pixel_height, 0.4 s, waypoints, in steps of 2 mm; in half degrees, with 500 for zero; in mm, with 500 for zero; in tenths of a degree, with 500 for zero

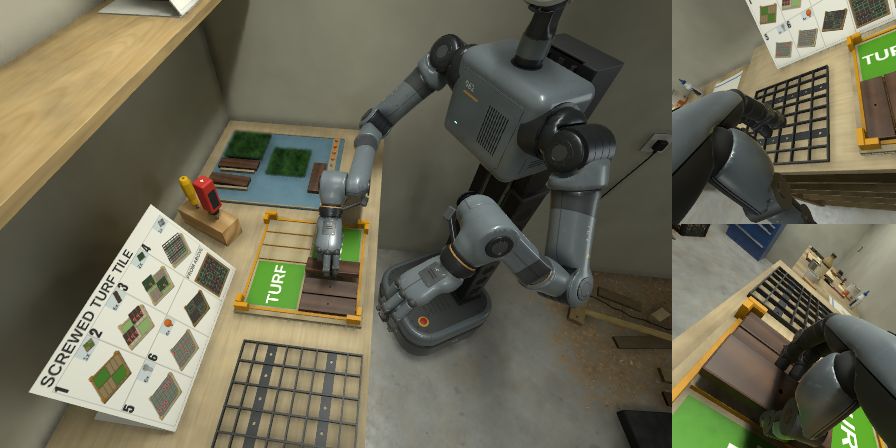R -9 802 515, -2 98 -19, -12 -19 -97, 43, tips 17 17 123, 26 77 124, 6 77 124, -13 42 57. L 148 633 317, 0 100 0, 93 0 38, 96, tips 17 13 122, 29 -106 123, 6 -107 125, -18 -107 121. Base. Camera 1726, 0 77 63, 100 0 0

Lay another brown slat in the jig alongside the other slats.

R332264459500500500485t501512498i499492499m500494498r500499500 L408300547 B500500500
